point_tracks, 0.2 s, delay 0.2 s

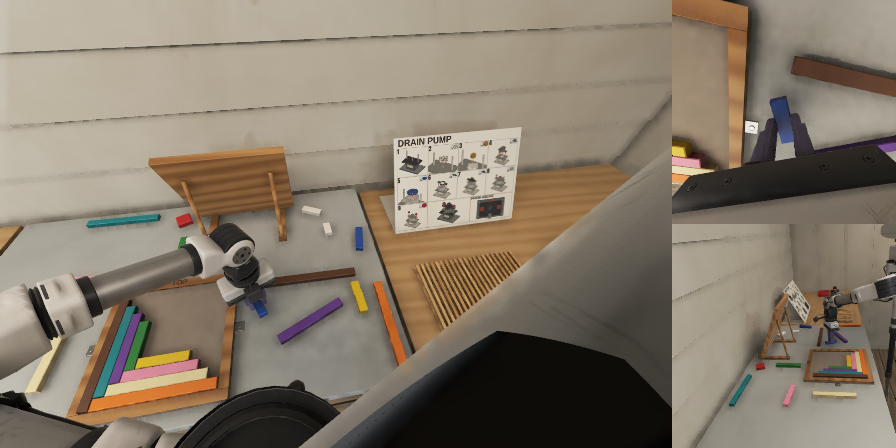R -193 191 662, 0 68 73, 83 -41 38, 21. Base. Camera 658, 0 -68 -73
0: (244.1, 274.4, 0.574)
1: (248.1, 305.1, 0.654)
2: (263.8, 296.6, 0.669)
base: (0.000, 0.000, 0.000)

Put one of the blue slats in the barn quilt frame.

0: (210.9, 271.4, 0.531)
1: (217.1, 303.6, 0.612)
2: (232.0, 298.3, 0.623)
